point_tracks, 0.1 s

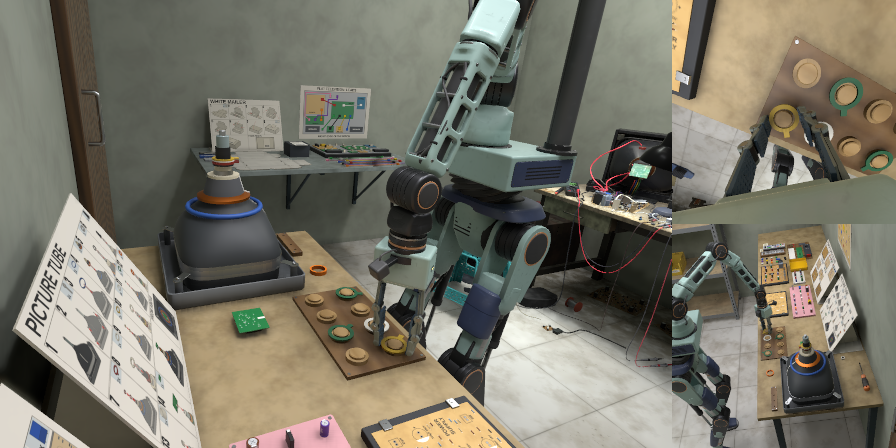R 108 208 781, -6 94 34, -91 -19 37, 48. Base. Camera 480, 6 -94 -34
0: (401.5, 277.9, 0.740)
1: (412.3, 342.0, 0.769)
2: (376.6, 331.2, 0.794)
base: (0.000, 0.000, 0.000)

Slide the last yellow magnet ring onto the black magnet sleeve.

0: (401.1, 271.8, 0.738)
1: (409.0, 335.5, 0.768)
2: (378.9, 326.4, 0.790)
